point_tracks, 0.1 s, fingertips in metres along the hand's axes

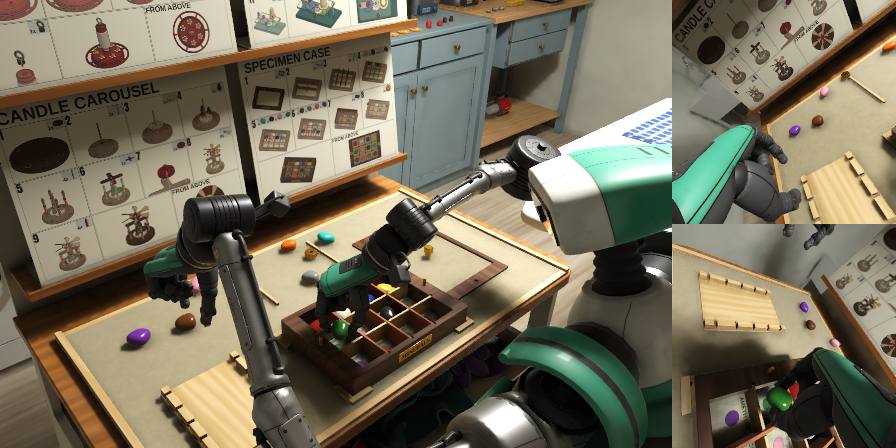R 8 172 995, -1 86 51, -100 -4 6, 12, tips 15 28 124, 15 66 125, 6 45 63, -10 42 56, -22 41 51. L -199 118 838, -2 87 50, 71 36 -60, 22, tips 15 -21 124, 15 -73 126, 6 -43 74, -10 -40 66, -21 -39 60. Base. Camera 709, 1 -86 -50
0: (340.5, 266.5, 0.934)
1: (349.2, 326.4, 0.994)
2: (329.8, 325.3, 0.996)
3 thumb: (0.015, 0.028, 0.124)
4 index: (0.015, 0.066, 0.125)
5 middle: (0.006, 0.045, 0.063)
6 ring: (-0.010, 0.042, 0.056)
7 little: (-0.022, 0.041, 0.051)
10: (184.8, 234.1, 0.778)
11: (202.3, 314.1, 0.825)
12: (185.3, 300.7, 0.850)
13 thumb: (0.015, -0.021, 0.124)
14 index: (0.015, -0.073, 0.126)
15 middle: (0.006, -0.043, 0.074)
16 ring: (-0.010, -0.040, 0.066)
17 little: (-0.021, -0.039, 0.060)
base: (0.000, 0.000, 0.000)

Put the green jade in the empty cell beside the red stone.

0: (340.2, 273.5, 0.941)
1: (345.2, 332.4, 1.001)
2: (333.3, 331.7, 1.002)
3 thumb: (0.016, 0.037, 0.122)
4 index: (0.016, 0.056, 0.123)
6 ring: (-0.010, 0.041, 0.057)
7 little: (-0.021, 0.041, 0.051)
10: (184.9, 233.8, 0.778)
11: (202.4, 313.8, 0.825)
12: (185.5, 300.5, 0.850)
14 index: (0.015, -0.072, 0.125)
